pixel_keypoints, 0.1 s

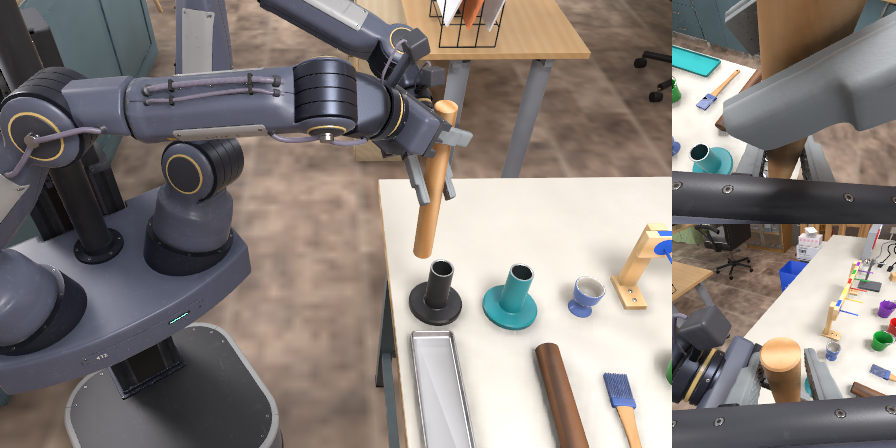R 153 -128 751, 74 3 68, 53 60 -61, 41. L 145 -44 810, 25 96 -15, -95 22 -21, 30. Camera 825, 0 -71 -70

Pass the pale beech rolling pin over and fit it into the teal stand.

R552334501593337507631378494 L576339499592456503605451496
